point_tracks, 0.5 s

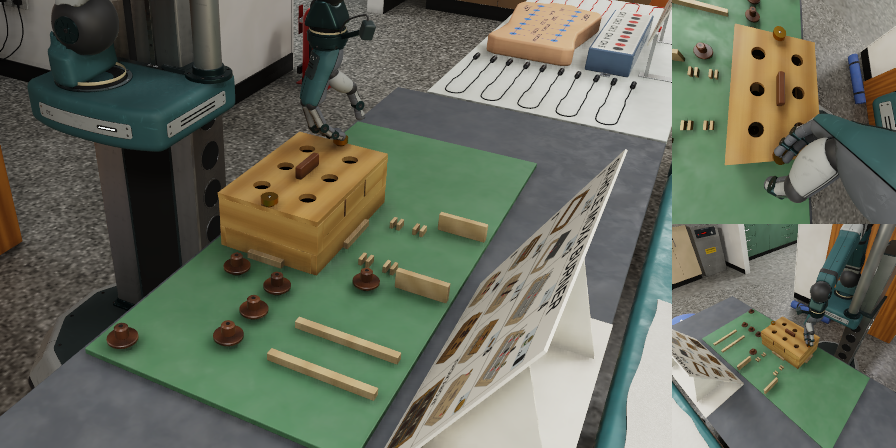R 20 -171 1256, 54 58 61, -76 65 7, 30, tips 15 25 124, 24 70 126, 7 70 125. Base. Camera 664, 3 -85 -53
0: (306.6, 71.4, 1.182)
1: (358.3, 111.5, 1.254)
2: (335.5, 131.1, 1.257)
3: (0.015, 0.025, 0.124)
4: (0.024, 0.070, 0.126)
5: (0.007, 0.070, 0.125)
base: (0.000, 0.000, 0.000)

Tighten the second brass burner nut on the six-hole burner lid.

0: (305.5, 70.8, 1.209)
1: (363.5, 117.6, 1.246)
2: (332.6, 136.8, 1.268)
4: (0.025, 0.083, 0.127)
5: (0.007, 0.083, 0.128)
